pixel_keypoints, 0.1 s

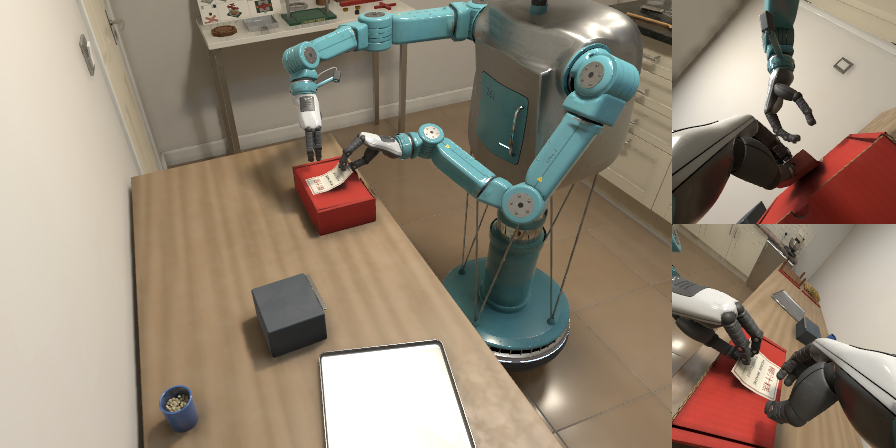R -51 -181 1245, 6 78 62, 6 62 -78, 34, tips 15 22 124, 21 71 125, 4 72 125. L 23 -143 1248, -74 65 17, 58 50 64, 0, tips 15 -41 123, 20 -52 125, 4 -54 124. Base. Camera 769, -6 -78 -62

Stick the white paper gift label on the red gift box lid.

R483347493486406491487420496t500500500i500500499m500499500 L546370508512422508508415508t500493497i500506498m500503499 B500500500
